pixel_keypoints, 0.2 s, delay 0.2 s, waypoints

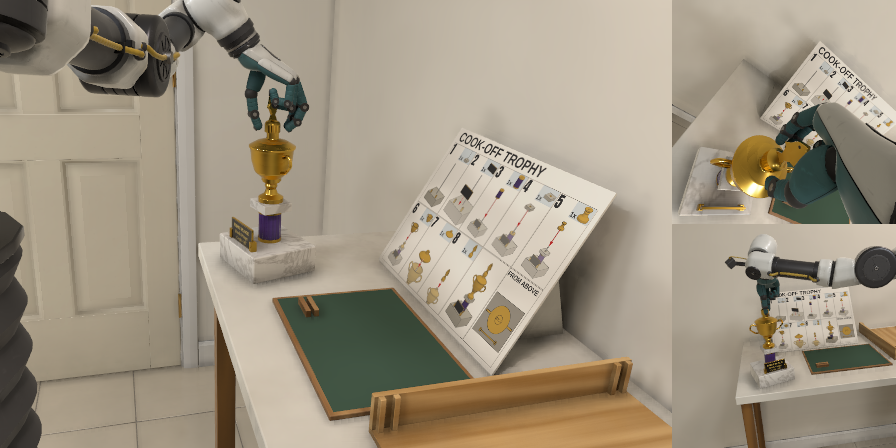R -109 -177 1140, -7 94 33, 97 -2 26, 38, tips 15 20 124, 23 73 125, 6 73 125, -10 40 65, -21 39 59. Base. Camera 498, 6 -94 -34

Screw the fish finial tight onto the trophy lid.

R439243502419347499453347505t500500500i500501500m499499499r500500501l501500500 B500500500
